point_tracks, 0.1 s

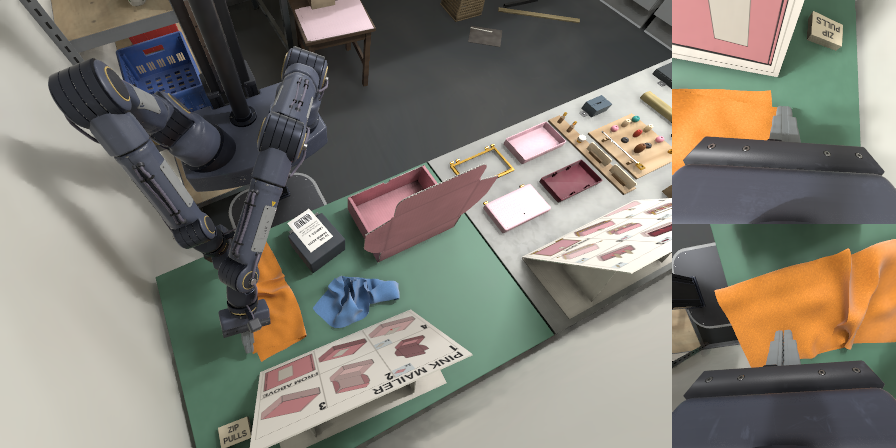R -274 100 965, 19 38 90, 36 83 -43, 1. L -219 308 861, -2 89 46, -91 18 -38, 0. Base. Camera 1754, -3 -45 -89
0: (216.4, 244.5, 0.857)
1: (236.9, 255.1, 0.970)
2: (238.7, 261.6, 0.961)
10: (242.8, 308.8, 0.806)
11: (243.8, 347.0, 0.858)
12: (251.8, 344.5, 0.865)
base: (0.000, 0.000, 0.000)

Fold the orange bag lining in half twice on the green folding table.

0: (217.5, 246.3, 0.862)
1: (237.5, 255.9, 0.976)
2: (239.8, 263.7, 0.966)
10: (243.6, 310.8, 0.810)
11: (244.0, 348.9, 0.860)
12: (253.1, 346.0, 0.869)
